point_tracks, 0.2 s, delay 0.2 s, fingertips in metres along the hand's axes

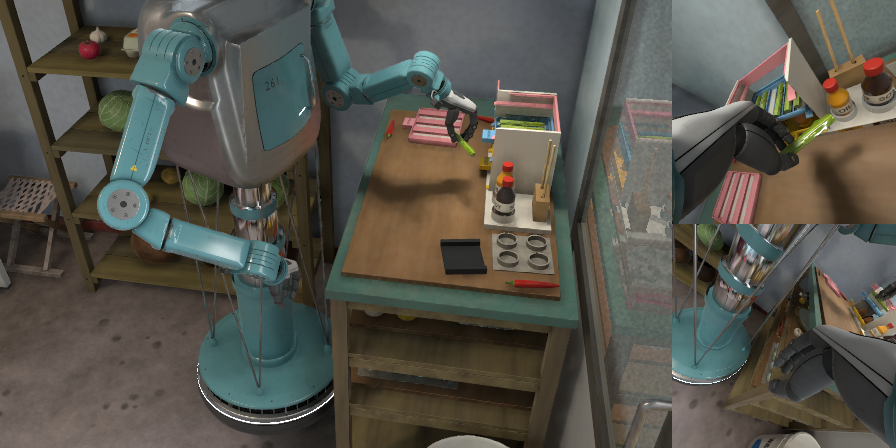R -116 168 1571, 3 80 59, 42 -55 72, 19, tips 15 30 124, 24 64 125, 6 64 126. L 319 -226 1790, 3 81 59, -95 20 -23, 14, tips 15 -33 124, 24 -62 125, 6 -62 125. Base. Camera 1836, -3 -81 -59
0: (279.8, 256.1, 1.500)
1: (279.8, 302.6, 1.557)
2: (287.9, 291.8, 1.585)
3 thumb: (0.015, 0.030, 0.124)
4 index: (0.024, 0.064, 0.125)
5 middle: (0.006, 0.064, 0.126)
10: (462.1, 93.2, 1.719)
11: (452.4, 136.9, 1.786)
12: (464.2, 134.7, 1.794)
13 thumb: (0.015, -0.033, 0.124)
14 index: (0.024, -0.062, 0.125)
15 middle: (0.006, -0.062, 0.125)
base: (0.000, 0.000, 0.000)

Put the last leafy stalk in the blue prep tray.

0: (279.8, 256.2, 1.500)
1: (279.8, 302.7, 1.556)
2: (287.9, 291.8, 1.585)
10: (481.3, 82.5, 1.764)
11: (474.8, 125.7, 1.829)
12: (479.5, 123.1, 1.840)
13 thumb: (0.015, -0.040, 0.123)
14 index: (0.023, -0.059, 0.125)
15 middle: (0.006, -0.059, 0.124)
